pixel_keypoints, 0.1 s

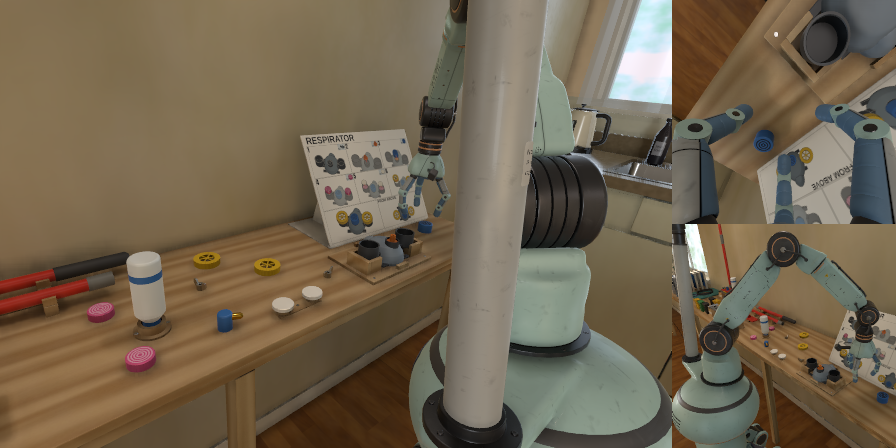R 228 -45 1038, -8 93 37, -83 -27 48, 80, tips 0 -48 147, 41 24 146, -41 24 146. Base. Camera 438, 8 -92 -38

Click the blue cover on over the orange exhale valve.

R595412542604482531572466551t500500500i500500500m500500500 B500500500
